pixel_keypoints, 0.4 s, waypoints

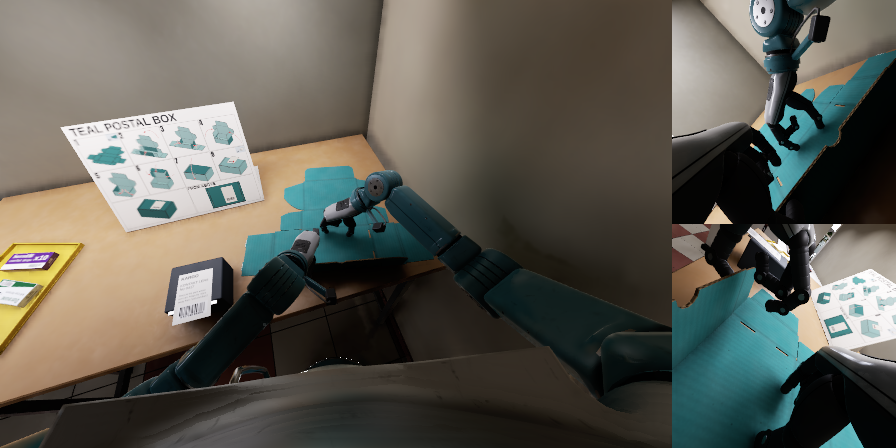R 4 23 675, 0 58 82, -99 -12 9, 34, tips 16 13 125, 15 80 125, 6 43 74. L -59 85 571, 2 42 91, -14 90 -41, 30, tips 16 -16 108, 16 -78 109, 6 -44 74. Base. Head -6 54. Camera 1416, 0 -59 -81

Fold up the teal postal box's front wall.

R502481525508520520495518519t504502500i501501501m500500500 L445513404455572398467525429t499520517i499482517m500500500
